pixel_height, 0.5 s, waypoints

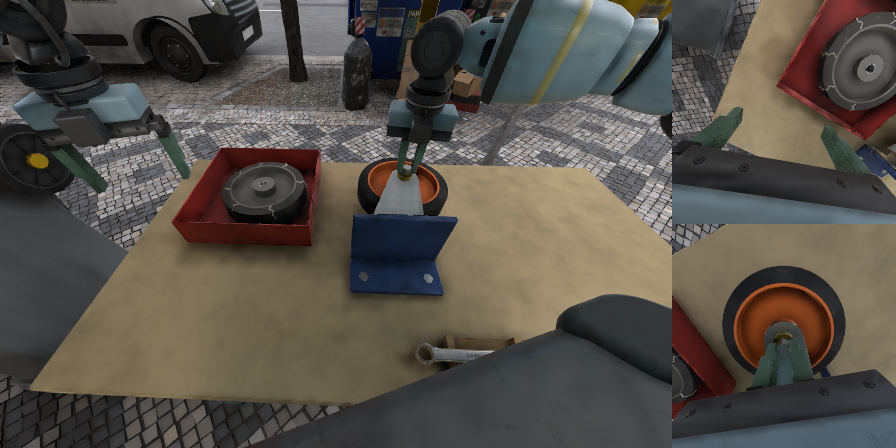R 151 295 417, 0 100 1, 98 0 -18, 18. L -303 229 296, -1 100 0, 96 1 28, 110. Base. Camera 426, 0 76 65, 100 0 0

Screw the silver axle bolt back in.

R406165131499626501482 L141175197 B500500500
